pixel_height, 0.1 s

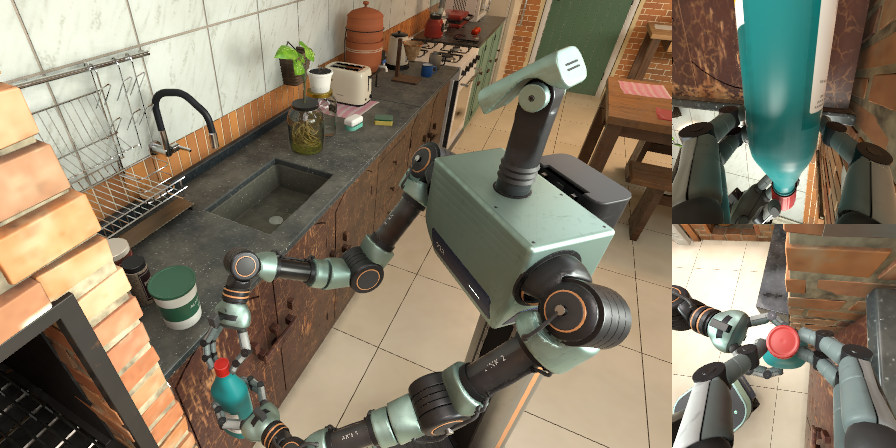R -251 823 543, -17 79 -59, -95 3 32, 31, tips 0 -26 146, 12 23 147, -12 22 147. L -244 934 533, -73 13 67, -68 -3 -73, 64, tips 0 44 145, 12 -38 147, -12 -37 147. Camera 1025, 0 61 79, 100 -1 0

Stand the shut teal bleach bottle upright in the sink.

R223363203500500500482t500519494i500485496m500488496 L231393093500500500485t500475496i500519497m500519497
